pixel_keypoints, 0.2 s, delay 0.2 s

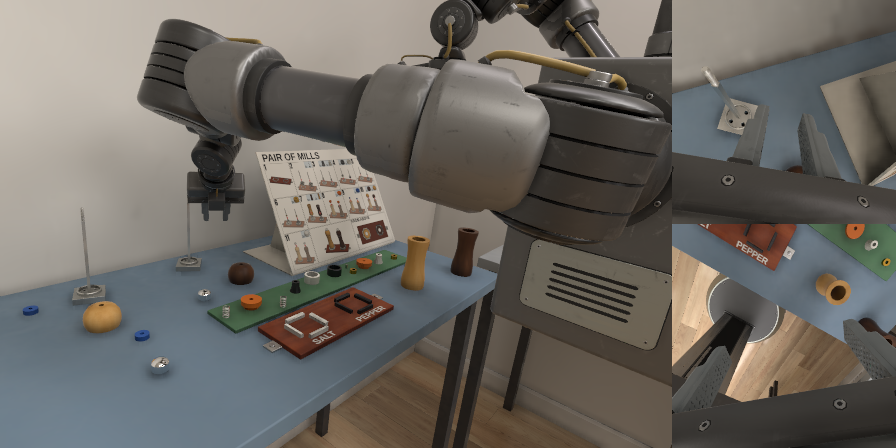R 185 -139 762, -8 96 28, -2 -28 96, 110. L -268 -21 918, -24 55 80, 96 -1 30, 30. Camera 392, 9 -96 -28

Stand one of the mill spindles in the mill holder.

R609285499 L372439479384489481360489480
